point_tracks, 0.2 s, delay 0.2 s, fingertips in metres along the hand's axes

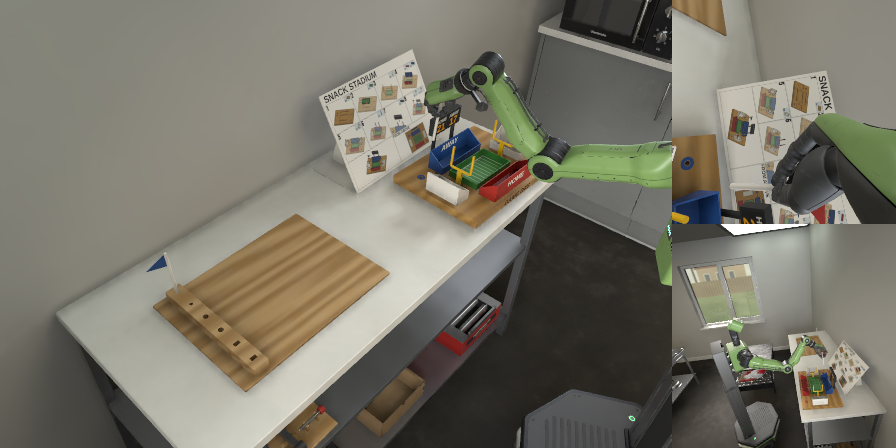R 282 -305 1605, 13 31 94, -98 -9 16, 0, tips 15 40 124, 21 51 124, 3 53 126, -12 52 121. Base. Camera 1917, 0 -76 -65
0: (439.9, 88.4, 1.492)
1: (442.0, 111.5, 1.603)
2: (434.6, 111.1, 1.606)
3 thumb: (0.015, 0.040, 0.124)
4 index: (0.021, 0.051, 0.124)
5 middle: (0.003, 0.053, 0.126)
6 ring: (-0.012, 0.052, 0.121)
base: (0.000, 0.000, 0.000)

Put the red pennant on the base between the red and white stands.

0: (439.8, 88.5, 1.491)
1: (441.7, 111.6, 1.603)
2: (434.3, 111.2, 1.606)
3 thumb: (0.012, 0.049, 0.120)
4 index: (0.021, 0.049, 0.123)
5 middle: (0.004, 0.045, 0.122)
base: (-0.061, 0.005, -0.185)
